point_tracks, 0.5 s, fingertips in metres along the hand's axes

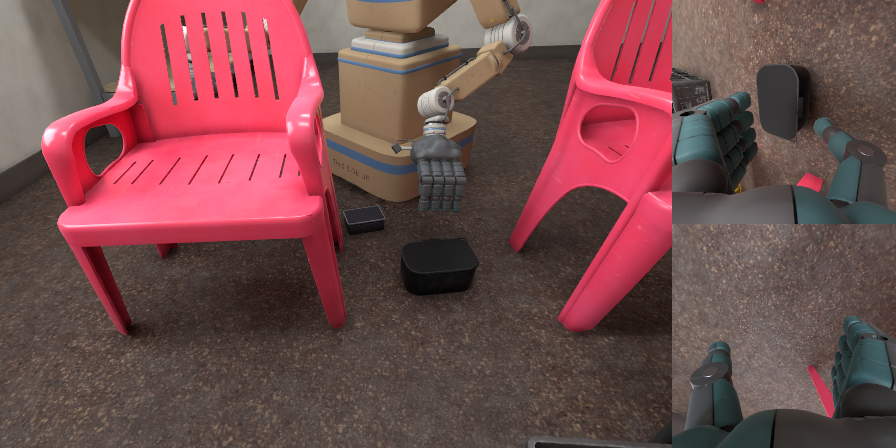R -423 -332 1232, 4 80 59, 65 43 -63, 156, tips 0 -96 181, 43 93 184, 14 93 184, -14 93 184, -43 93 184. L 263 -58 986, -1 100 7, -6 -7 100, 90, tips 0 59 180, 43 -56 184, 14 -56 184, -14 -56 184, -43 -56 184. Camera 743, -4 -81 -59
0: (201.3, 89.3, 1.161)
1: (199.9, 118.9, 1.288)
2: (222.3, 132.5, 1.177)
3 thumb: (0.000, -0.096, 0.181)
4 index: (0.043, 0.093, 0.184)
5 middle: (0.014, 0.093, 0.184)
6 ring: (-0.014, 0.093, 0.184)
7 little: (-0.043, 0.093, 0.184)
10: (433.0, 157.1, 0.978)
11: (425.6, 201.5, 1.041)
12: (438.7, 201.7, 0.932)
13 thumb: (0.000, 0.059, 0.180)
14 index: (0.043, -0.056, 0.184)
15 middle: (0.014, -0.056, 0.184)
16 ring: (-0.014, -0.056, 0.184)
17 little: (-0.043, -0.056, 0.184)

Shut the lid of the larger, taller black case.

done
